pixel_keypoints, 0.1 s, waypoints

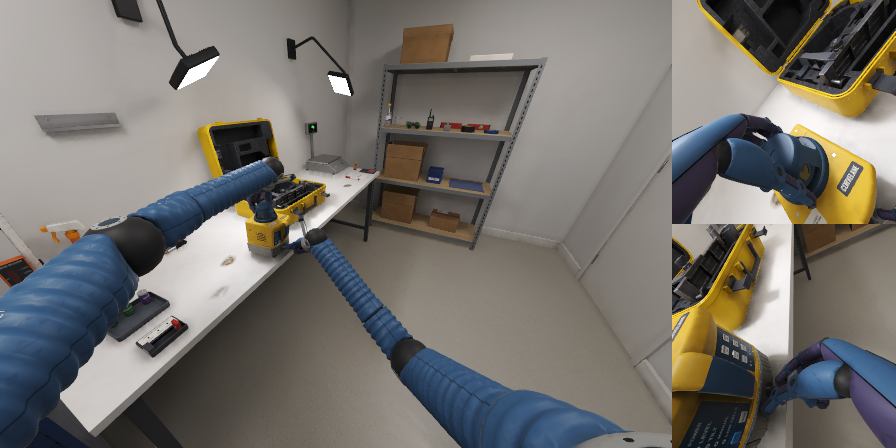R -220 106 1011, -88 24 40, 43 11 89, 16, tips 13 18 144, 15 64 142, 6 35 80, -8 32 71. L -301 -48 966, -1 87 49, 79 31 -53, 82, tips 15 0 146, 23 -97 142, 6 -97 142, -11 -90 136. Camera 625, 1 -87 -49

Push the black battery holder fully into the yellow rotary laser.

R473524501449532507452535493t501503499i499500499m500500500r500500500 L426443501436487503424478496t500474502i498524498m500515498r500501500
